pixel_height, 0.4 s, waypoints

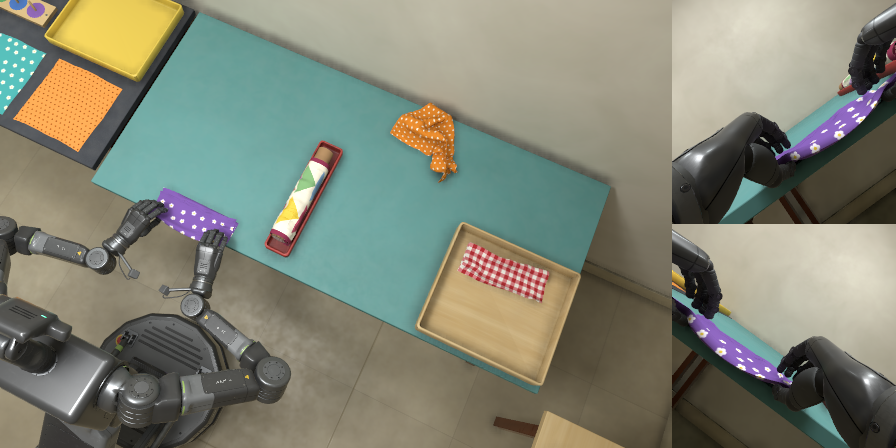R -361 1606 417, 14 65 74, 12 -76 64, 19, tips 15 31 124, 21 65 125, 4 65 125, -12 63 122, -27 65 109. L -522 1605 496, 48 65 59, -41 76 -50, 20, tips 15 -30 124, 21 -65 125, 4 -65 125, -13 -63 122, -28 -64 109. Base. Camera 1626, 1 96 28, 100 -1 0

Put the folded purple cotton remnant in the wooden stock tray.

R211238021498500500492t500503500i500496500m500495500r500497500l500497500 L160213020497500502492t500493499i500502499m500501499r500502500l500502500
